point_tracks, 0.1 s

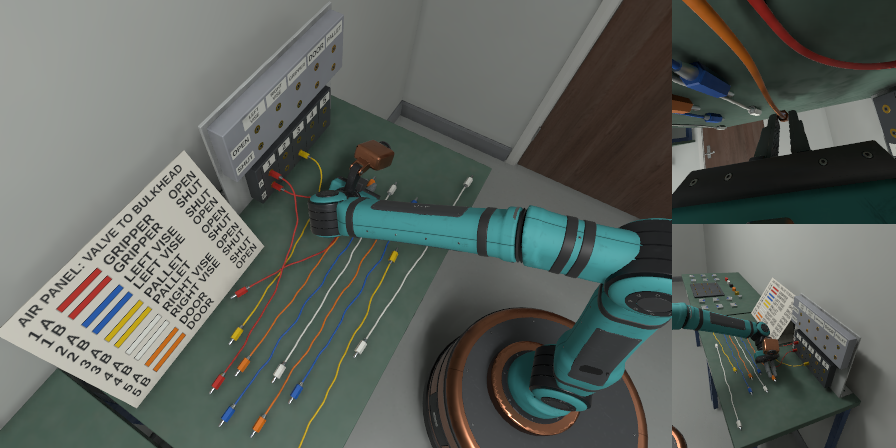R 81 -97 1040, 43 -34 84, -85 -46 24, 14. Camera 897, 2 -49 -87
0: (348.3, 198.5, 0.939)
1: (373.1, 187.7, 1.036)
2: (361.2, 181.7, 1.044)

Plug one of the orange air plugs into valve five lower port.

0: (358.0, 186.4, 0.916)
1: (371.5, 172.9, 1.021)
2: (363.8, 170.7, 1.024)
